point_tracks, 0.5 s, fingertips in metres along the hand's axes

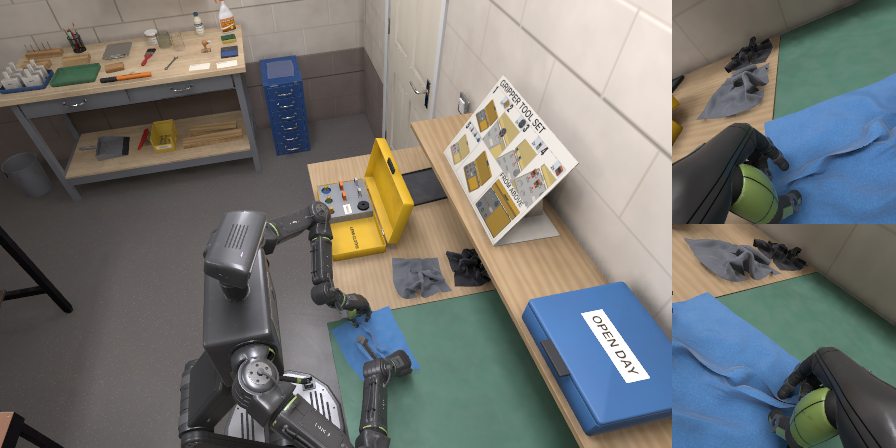R 183 466 1447, -7 53 85, 86 -39 32, 5, tips 16 32 123, 16 61 123, 7 43 67, -10 41 60, -21 41 55. L 90 346 1564, 17 80 57, -87 40 -30, 14, tips 16 -27 124, 15 -68 125, 7 -43 71, -10 -40 63, -21 -40 56. Base. Camera 1397, -6 -68 -73
0: (397.9, 355.0, 1.346)
1: (387.6, 367.1, 1.443)
2: (393.9, 363.3, 1.451)
3 thumb: (0.016, 0.032, 0.123)
4 index: (0.016, 0.061, 0.123)
5 middle: (0.007, 0.043, 0.067)
6 ring: (-0.010, 0.041, 0.060)
7 little: (-0.021, 0.041, 0.055)
10: (355.4, 296.9, 1.496)
11: (356.3, 323.0, 1.559)
12: (364.4, 318.6, 1.569)
13 thumb: (0.016, -0.027, 0.124)
14 index: (0.015, -0.068, 0.125)
15 middle: (0.007, -0.043, 0.071)
16 ring: (-0.010, -0.040, 0.063)
17 little: (-0.021, -0.040, 0.056)
base: (0.000, 0.000, 0.000)

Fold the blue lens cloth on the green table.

0: (399.6, 354.3, 1.348)
1: (389.0, 366.5, 1.445)
2: (395.7, 362.4, 1.454)
3 thumb: (0.016, 0.031, 0.123)
4 index: (0.016, 0.063, 0.124)
5 middle: (0.007, 0.044, 0.067)
6 ring: (-0.010, 0.042, 0.060)
7 little: (-0.021, 0.041, 0.054)
10: (356.7, 296.4, 1.498)
11: (359.1, 321.6, 1.564)
12: (363.9, 319.0, 1.570)
13 thumb: (0.016, -0.038, 0.122)
14 index: (0.016, -0.057, 0.123)
16 ring: (-0.010, -0.041, 0.063)
17 little: (-0.021, -0.039, 0.056)
